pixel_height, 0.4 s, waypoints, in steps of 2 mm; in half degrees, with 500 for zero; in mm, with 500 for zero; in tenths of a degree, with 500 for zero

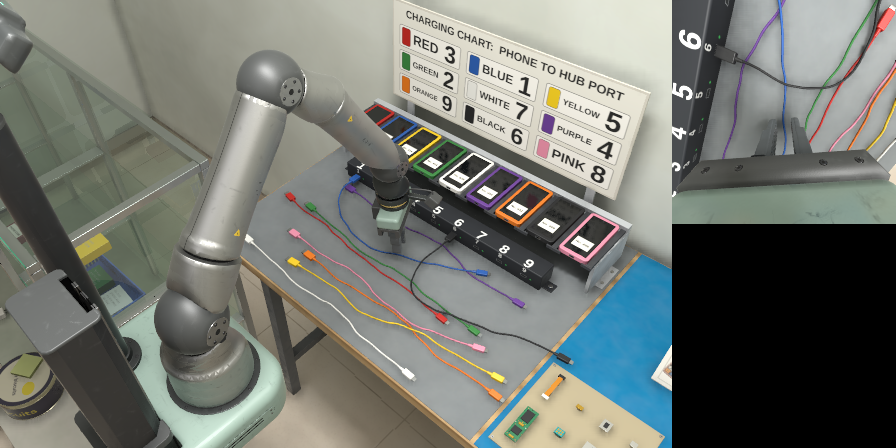R 65 1014 941, 9 100 -3, -32 0 -95, 20. Base. Camera 1879, -5 71 70, 100 7 0

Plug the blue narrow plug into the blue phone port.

R392249417501500501500
